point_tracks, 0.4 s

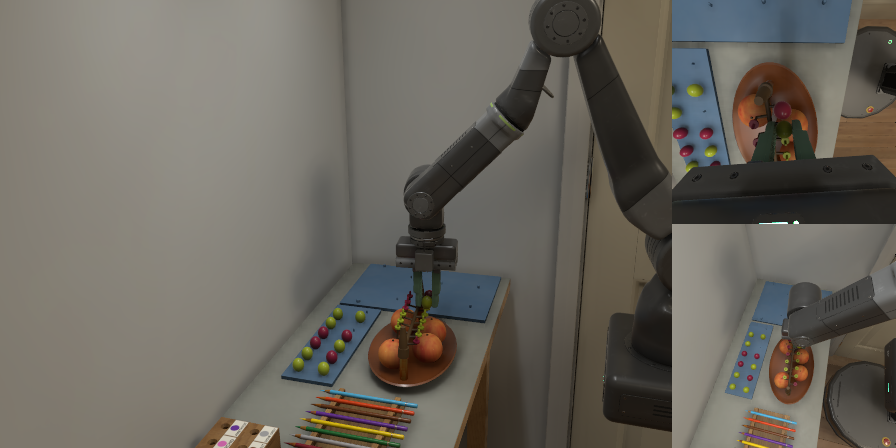R 175 145 1366, 5 94 33, 97 4 -26, 20. Camera 703, -5 -94 -34
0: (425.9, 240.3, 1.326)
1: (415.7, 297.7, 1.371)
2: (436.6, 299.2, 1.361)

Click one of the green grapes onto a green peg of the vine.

0: (425.5, 239.7, 1.327)
1: (411.2, 296.7, 1.374)
2: (439.9, 298.8, 1.360)
